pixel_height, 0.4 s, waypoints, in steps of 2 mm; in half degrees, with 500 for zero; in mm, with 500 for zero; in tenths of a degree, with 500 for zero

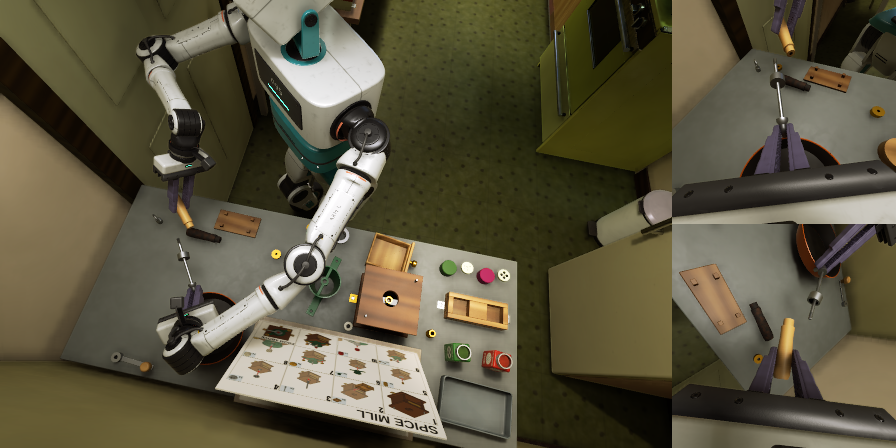R -395 903 409, -29 85 -45, -63 -52 -57, 27. L -333 953 177, -25 74 62, 93 0 37, 11. Base. Camera 1866, 5 93 37, 100 -5 0

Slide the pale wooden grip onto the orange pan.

R169209487486516513473 L194291458501500500489 B500500500
